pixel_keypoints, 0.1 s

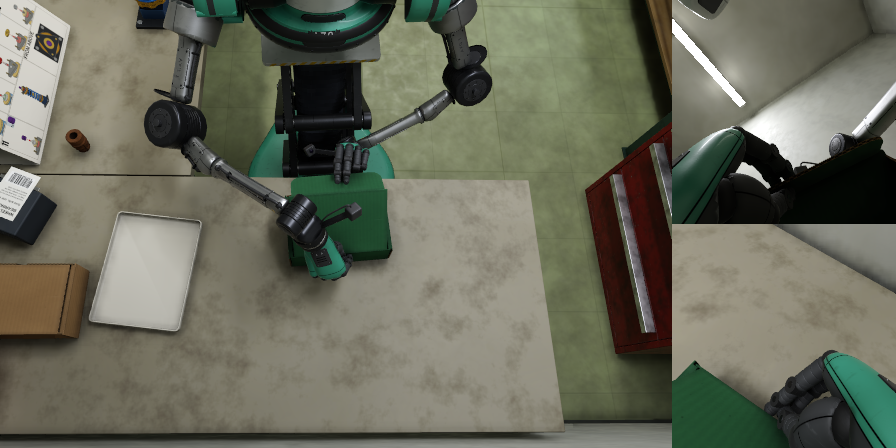R 16 71 1088, 25 -6 97, 25 97 -1, 0, tips 16 55 117, 26 53 126, 5 52 126, -10 41 60, -21 40 55. L 12 -88 1055, -8 81 -58, -5 57 82, 0, tips 15 -48 121, 23 -60 125, 5 -62 124, -10 -43 56, -22 -42 51. Base. Camera 1111, 3 -34 -94

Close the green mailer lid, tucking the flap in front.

R493555506505537505508550505t499506497i497491496m500489494r500500500l501500500 L508381502504446504505437504t500499500i500501500m500501500r500501500l501501501 B500500500
